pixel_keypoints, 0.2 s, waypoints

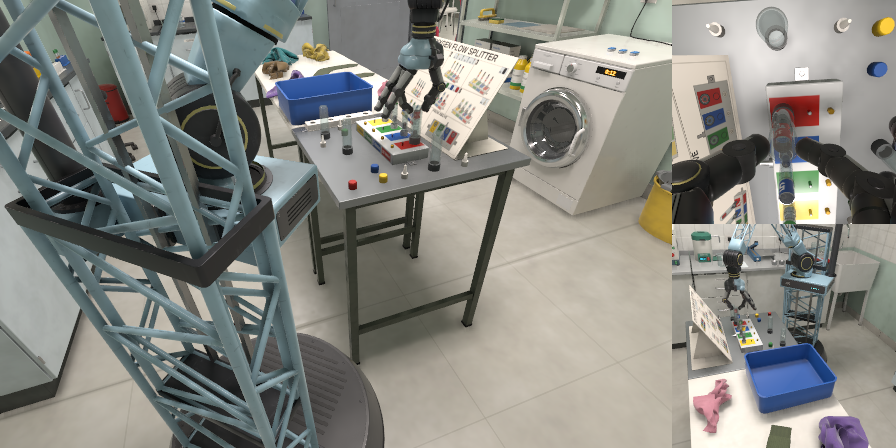R 233 -339 1005, 5 80 60, -98 17 -14, 24, tips 0 -26 175, 30 104 172, 0 21 177, -30 106 171. Base. Camera 1290, -5 -80 -60

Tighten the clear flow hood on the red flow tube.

R584254500585322494574322506t500517494i500495503m500475490r500498501 B500500500
